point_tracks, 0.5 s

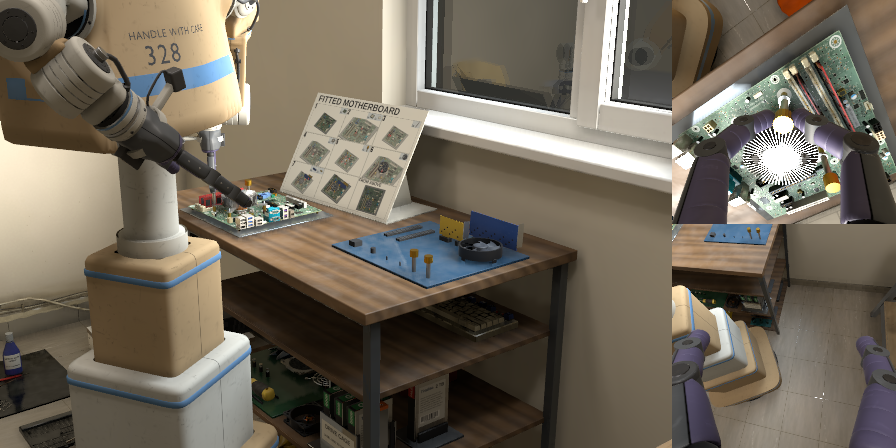R -168 -54 1112, 48 44 76, 71 32 -63, 126, tips 0 -74 146, 0 74 147. L -312 -96 2201, 1 95 30, -12 -30 95, 13, tips 0 15 146, 0 -15 146. Base. Camera 651, -1 -95 -30
0: (142.5, 132.2, 1.021)
1: (170.1, 164.9, 1.159)
2: (240.1, 197.6, 1.066)
3: (0.000, -0.074, 0.146)
4: (0.000, 0.074, 0.147)
10: (209.2, 138.3, 2.165)
11: (211.9, 183.2, 2.217)
12: (211.7, 186.6, 2.186)
13: (0.000, 0.015, 0.146)
14: (0.000, -0.015, 0.146)
base: (0.000, 0.000, 0.000)

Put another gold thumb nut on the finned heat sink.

0: (142.6, 132.2, 1.021)
1: (170.2, 164.8, 1.159)
2: (240.2, 197.7, 1.066)
10: (209.1, 139.1, 2.166)
11: (211.9, 184.7, 2.211)
12: (211.6, 186.7, 2.192)
13: (0.000, 0.007, 0.143)
14: (0.000, -0.005, 0.143)
